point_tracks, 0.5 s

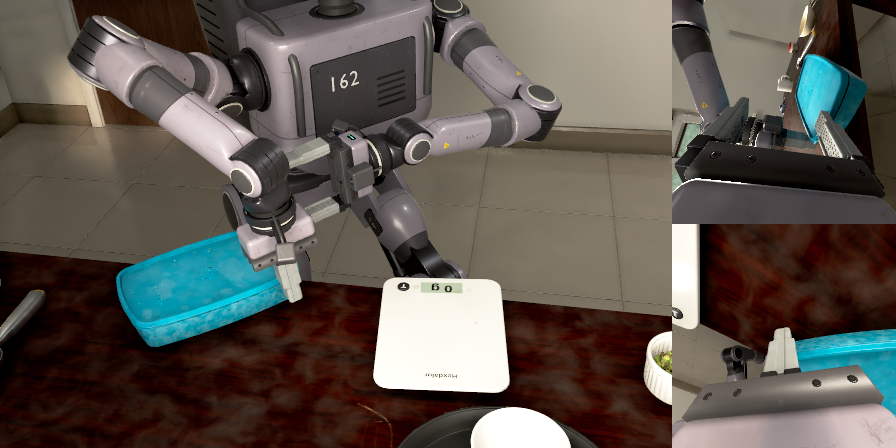R -63 94 1066, 16 79 59, -88 38 -27, 0. L -62 -50 1117, -86 39 -34, 13 80 59, 94. Camera 705, -7 -83 -55
0: (272.7, 222.1, 0.996)
1: (296.9, 285.7, 1.069)
2: (284.3, 291.4, 1.064)
10: (361.0, 160.4, 1.158)
11: (299.5, 219.9, 1.151)
12: (286.9, 157.2, 1.084)

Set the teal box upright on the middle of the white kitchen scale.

0: (264.5, 197.5, 0.982)
1: (297.2, 260.0, 1.059)
2: (272.6, 272.7, 1.046)
10: (361.0, 161.2, 1.159)
11: (299.2, 220.1, 1.151)
12: (287.3, 157.0, 1.084)
